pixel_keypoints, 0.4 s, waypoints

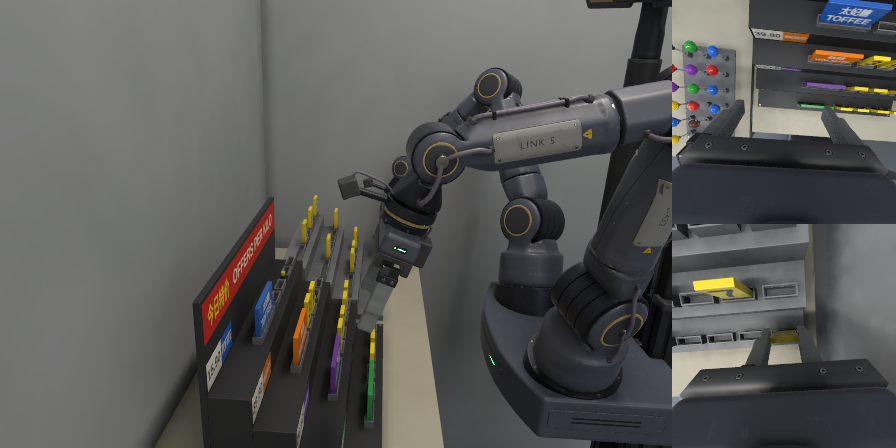R 118 42 1571, -35 87 34, 9 -33 94, 35. L 46 106 751, -35 87 33, 9 -32 94, 107. Base. Camera 620, 2 -94 -33

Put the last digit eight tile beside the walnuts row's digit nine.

R566417465548479468549471463 L566500500 B500500500
